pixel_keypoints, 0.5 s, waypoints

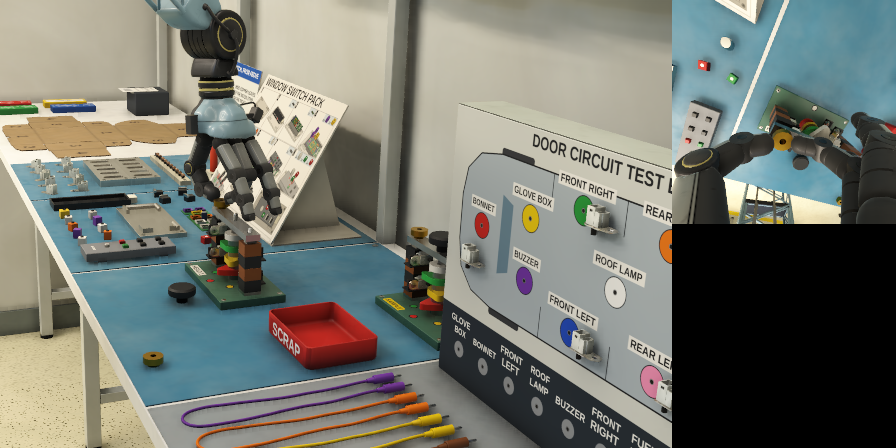R -193 -40 1643, 3 98 22, 74 12 -66, 20, tips 0 -24 158, 30 96 176, 0 19 160, -30 96 176. Base. Camera 564, 4 -96 -28

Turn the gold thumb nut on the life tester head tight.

R389360502388464499384467500t500511495i500499500m500482489r500500500 B500500500
